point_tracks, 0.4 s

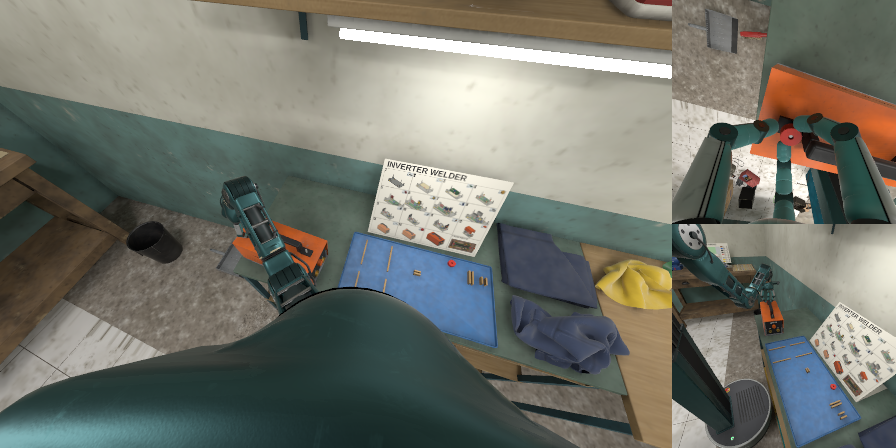R -296 11 770, 0 54 84, 83 47 -30, 24, tips 0 -16 150, 19 11 152, -19 11 152. Base. Camera 804, 0 -54 -84
0: (236.0, 204.9, 0.669)
1: (244.6, 223.1, 0.777)
2: (253.6, 229.2, 0.764)
3: (0.000, -0.016, 0.150)
4: (0.019, 0.011, 0.152)
5: (-0.019, 0.011, 0.152)
base: (0.000, 0.000, 0.000)

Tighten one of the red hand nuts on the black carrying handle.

0: (234.7, 207.1, 0.665)
1: (240.5, 228.8, 0.765)
2: (255.4, 227.2, 0.768)
3: (0.000, -0.021, 0.152)
4: (0.020, 0.011, 0.151)
5: (-0.020, 0.012, 0.152)
